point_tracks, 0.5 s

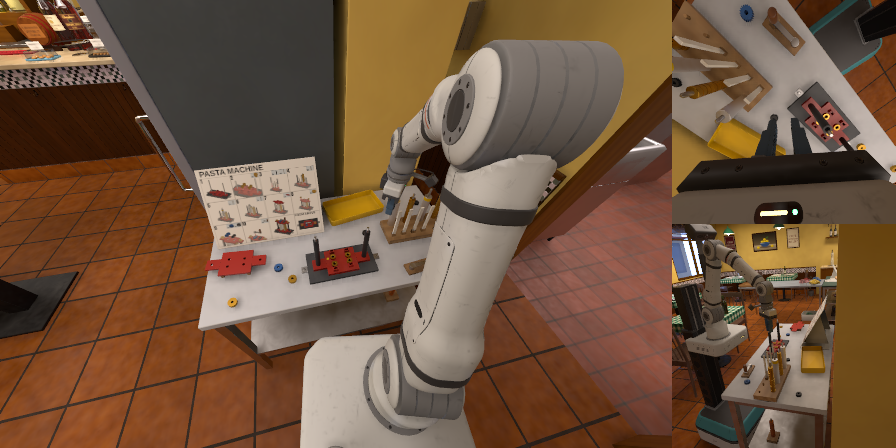R 175 -51 719, -1 67 74, -45 66 -60, 19. Base. Camera 721, 0 -66 -75
0: (397.4, 176.5, 0.630)
1: (391.3, 203.5, 0.731)
2: (387.5, 211.1, 0.708)
base: (0.000, 0.000, 0.000)

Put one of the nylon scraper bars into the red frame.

0: (406.8, 171.0, 0.642)
1: (397.4, 197.8, 0.745)
2: (398.5, 206.0, 0.719)
